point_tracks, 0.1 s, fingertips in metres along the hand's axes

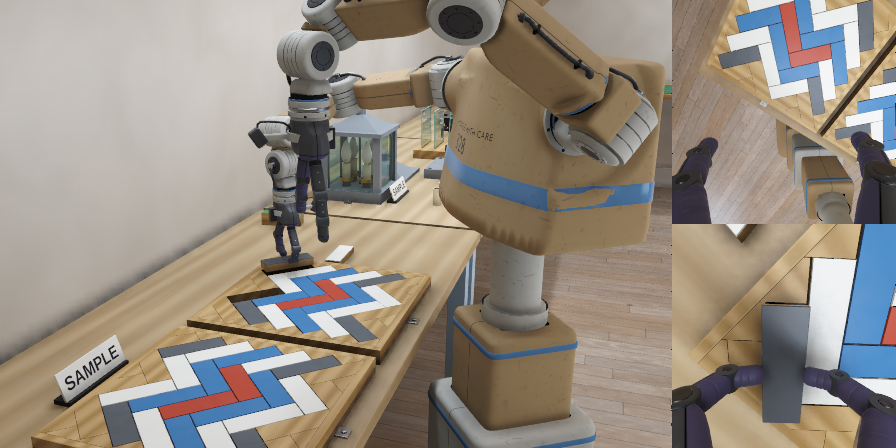R -115 86 1710, 1 95 30, 42 27 -87, 32, tips 0 -25 130, 0 24 131. L -36 -9 1073, 1 96 30, -25 -28 92, 126, tips 0 75 146, 0 -74 147. Base. Camera 638, -1 -96 -30
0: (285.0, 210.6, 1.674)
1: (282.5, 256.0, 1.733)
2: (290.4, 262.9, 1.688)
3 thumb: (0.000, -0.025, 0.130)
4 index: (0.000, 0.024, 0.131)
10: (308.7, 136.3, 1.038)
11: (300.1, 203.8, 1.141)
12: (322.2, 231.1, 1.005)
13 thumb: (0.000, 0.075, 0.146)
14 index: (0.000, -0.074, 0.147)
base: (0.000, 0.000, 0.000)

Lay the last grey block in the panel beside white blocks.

0: (285.3, 212.1, 1.675)
1: (283.9, 258.3, 1.728)
2: (289.7, 263.4, 1.695)
3 thumb: (0.000, -0.017, 0.127)
4 index: (0.000, 0.009, 0.124)
10: (308.8, 136.3, 1.038)
11: (300.1, 203.8, 1.141)
12: (322.2, 231.1, 1.006)
